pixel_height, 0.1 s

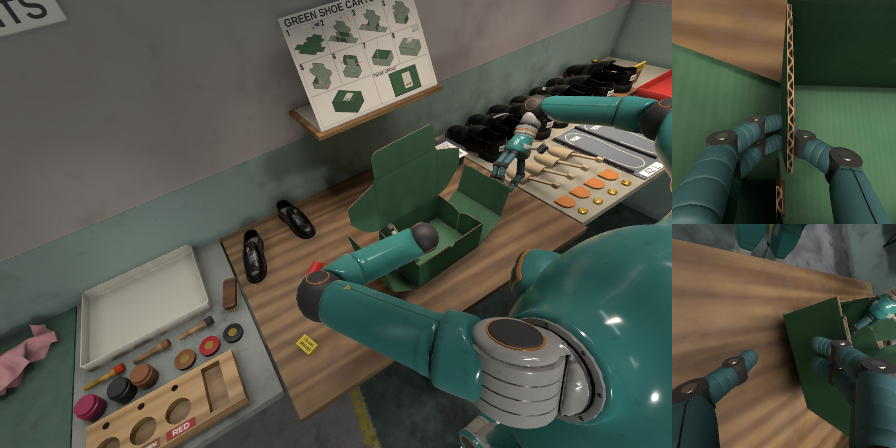R 425 688 804, -41 71 -56, -74 -62 -24, 53, tips 0 -36 145, 12 35 146, -12 35 147. L 67 793 635, -25 86 45, 85 -3 52, 0, tips 0 6 145, 12 -8 146, -12 -7 146. Base. Camera 824, -10 70 71, 99 14 0

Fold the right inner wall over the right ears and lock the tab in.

R498195097497502505501t500500500i500500500m500500500 L393260023500500500500t500478487i500519490m500520490 B500500500
